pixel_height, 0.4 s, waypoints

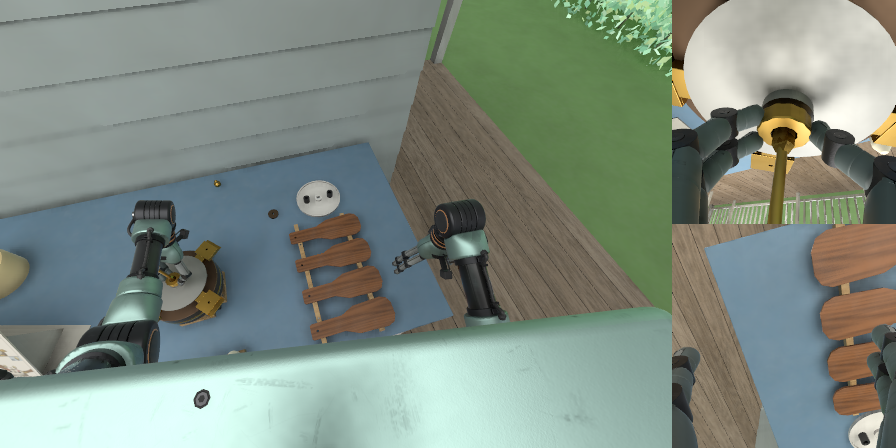R 237 671 263, 0 100 0, -99 0 -10, 126, tips 0 -75 146, 12 74 147, -12 74 147. L -477 747 250, -21 91 -36, 93 7 -36, 32, tips 0 26 144, 12 -22 145, -12 -24 146. Base. Camera 917, 0 87 50, 100 0 0

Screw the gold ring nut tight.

R423263246500500500500 L172277170500601499485t500474490i500517494m500521493 B500500500
